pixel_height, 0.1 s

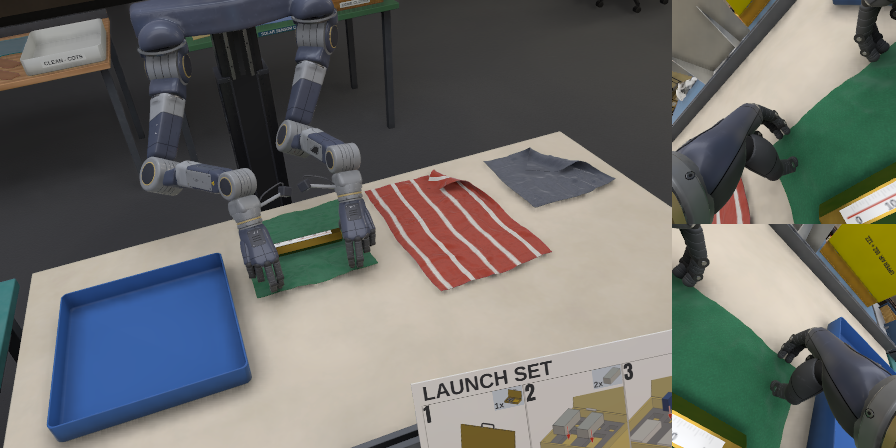R -239 891 980, -1 100 1, 38 1 -93, 38, tips 15 21 124, 24 73 125, 6 74 125, -10 40 66, -21 39 59. L -47 890 1039, 0 100 2, -17 -2 98, 38, tips 15 -20 124, 23 -73 125, 6 -73 126, -10 -40 66, -22 -39 60. Base. Camera 916, -6 60 79, 100 10 0

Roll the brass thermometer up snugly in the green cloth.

R273282011501500500499t500500500m500500500r500500500l500500500 L352259011500500500501t500500500m500500500r500500499l501501500 B500500500
